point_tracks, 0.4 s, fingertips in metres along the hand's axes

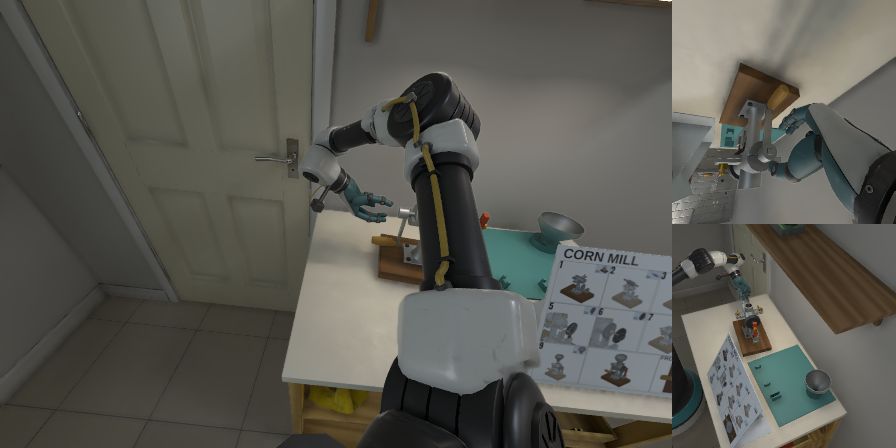R 133 -37 658, 97 22 -4, -7 47 88, 52, tips 15 13 124, 24 80 126, 7 81 125, -10 40 66, -21 39 59. Base. Head -52 34. Camera 549, 8 -78 -62
0: (341.0, 200.1, 0.663)
1: (387.0, 202.2, 0.627)
2: (380.5, 216.0, 0.690)
3 thumb: (0.015, 0.013, 0.124)
4 index: (0.024, 0.080, 0.126)
5 middle: (0.007, 0.081, 0.125)
6 ring: (-0.010, 0.040, 0.066)
7 little: (-0.021, 0.039, 0.059)
base: (0.000, 0.000, 0.000)
head: (-0.901, 0.599)

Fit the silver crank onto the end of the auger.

0: (341.7, 200.6, 0.664)
1: (387.5, 202.8, 0.629)
2: (381.6, 215.9, 0.687)
3 thumb: (0.015, 0.018, 0.124)
4 index: (0.024, 0.078, 0.126)
5 middle: (0.007, 0.078, 0.125)
